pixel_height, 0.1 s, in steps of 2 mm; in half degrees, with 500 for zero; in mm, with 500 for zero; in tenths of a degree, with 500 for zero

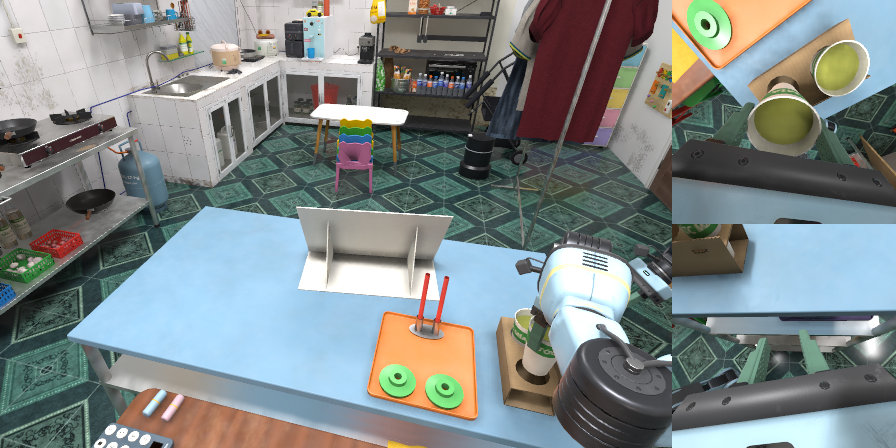R 730 711 733, -66 75 2, 2 0 100, 40. L 436 608 527, 2 100 0, 86 -1 51, 77. Base. Camera 1627, 0 54 84, 100 0 0

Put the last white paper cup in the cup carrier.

R609300458 L543344495500500500496 B500500500
